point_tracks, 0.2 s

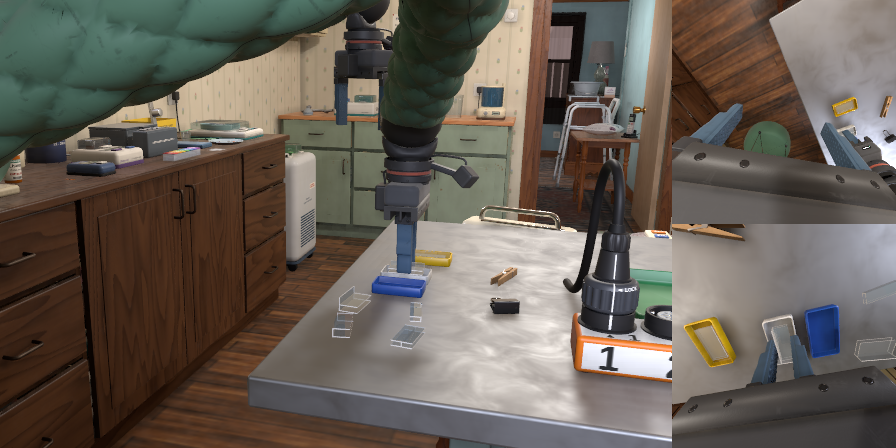R 102 55 959, 0 97 23, -28 22 -94, 19. L 46 -183 1169, -1 97 23, 59 19 -78, 110. Camera 300, 1 -97 -23
0: (407.6, 179.4, 0.931)
1: (407.5, 257.5, 0.977)
2: (402.6, 264.8, 0.940)
10: (362.5, 49.7, 1.142)
11: (384.9, 122.3, 1.119)
12: (339.2, 117.2, 1.220)

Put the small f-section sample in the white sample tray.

0: (407.8, 179.9, 0.931)
1: (408.7, 256.4, 0.985)
2: (401.8, 267.0, 0.932)
10: (362.5, 49.9, 1.142)
11: (385.0, 122.5, 1.119)
12: (339.2, 117.4, 1.220)
